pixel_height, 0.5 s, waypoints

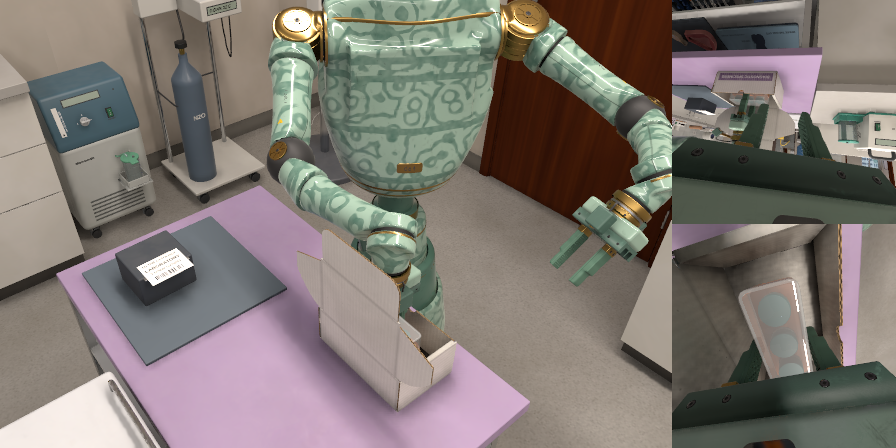R 83 833 749, -1 100 0, 79 1 62, 55. L 388 709 763, -65 70 -29, 36 -5 -93, 41. Base. Camera 911, 0 62 78, 100 1 0

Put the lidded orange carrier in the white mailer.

R383339041500500500515 L572273203507532502489 B500500500
